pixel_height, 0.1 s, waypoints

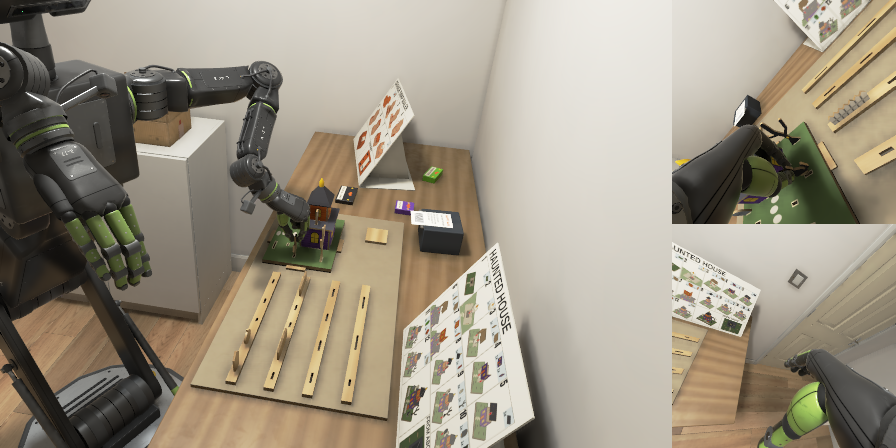R -253 378 528, 0 100 0, 83 0 -56, 96, tips 15 -12 123, 21 106 124, 4 106 125, -13 107 122, -28 104 102. L -57 732 1132, 7 98 19, -100 5 8, 0, tips 15 -40 125, 16 -56 126, 6 -44 69, -10 -41 61, -22 -41 55. Base. Camera 806, 3 52 86, 100 -7 0

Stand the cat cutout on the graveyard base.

R107251428500500500500 L294237072500501501500t501495499i501504499m500500500r500501500l500500500 B500500500
